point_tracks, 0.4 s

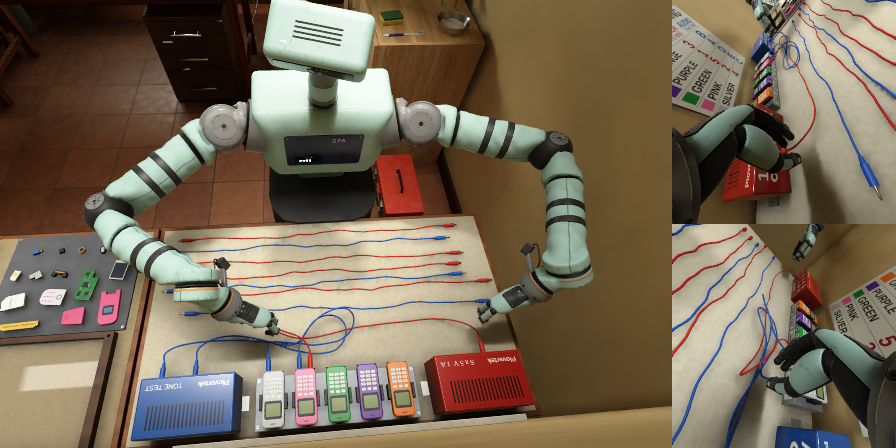R -163 225 789, -5 57 82, 96 25 -12, 18, tips 12 24 105, 20 54 105, 5 55 105. L 353 205 824, -2 56 83, 90 -35 26, 18, tips 13 -24 105, 20 -55 105, 5 -54 105. Base. Camera 892, 4 -51 -86
0: (253.4, 304.8, 0.691)
1: (252.9, 323.1, 0.792)
2: (269.2, 328.1, 0.787)
3: (0.012, 0.024, 0.105)
4: (0.020, 0.054, 0.105)
5: (0.005, 0.055, 0.105)
10: (510.9, 290.8, 0.725)
11: (495.3, 308.9, 0.829)
12: (482.2, 315.6, 0.819)
13: (0.013, -0.024, 0.105)
14: (0.020, -0.055, 0.105)
15: (0.005, -0.054, 0.105)
base: (0.000, 0.000, 0.000)

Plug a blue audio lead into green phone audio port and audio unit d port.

0: (227.8, 300.4, 0.693)
1: (232.5, 314.9, 0.799)
2: (245.9, 324.2, 0.789)
3: (0.013, 0.024, 0.104)
10: (514.2, 285.8, 0.730)
11: (495.7, 300.4, 0.838)
12: (486.0, 310.9, 0.824)
15: (0.005, -0.055, 0.106)
